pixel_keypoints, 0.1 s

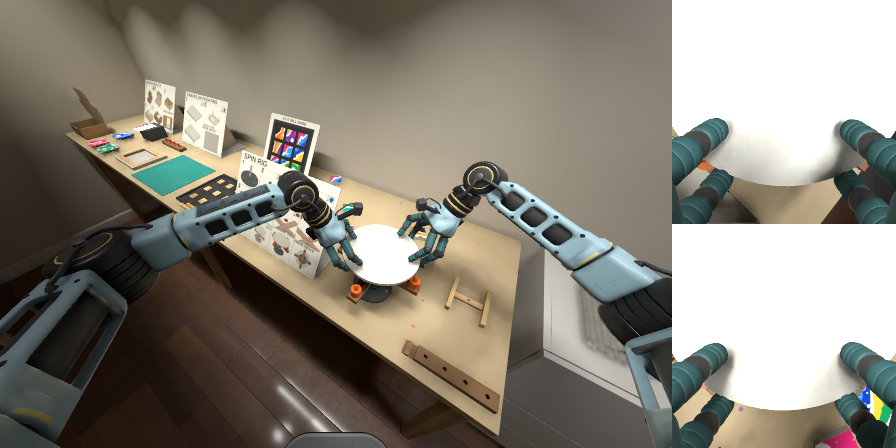R 200 57 585, -49 67 56, -11 -68 72, 71, tips 19 -43 131, 19 43 131, -19 43 131, -19 -43 131. L 34 68 572, 49 60 64, 10 69 -72, 70, tips 19 43 131, 19 -43 131, -19 -43 131, -19 43 131. Base. Head 0 43. Camera 616, 0 -73 -68

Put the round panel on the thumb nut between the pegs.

R607483502578549507567513497t500500500i500500500m500495500r500505500 L487497501515562496509518506t500500500i500500500m500506500r500495500 B500500500
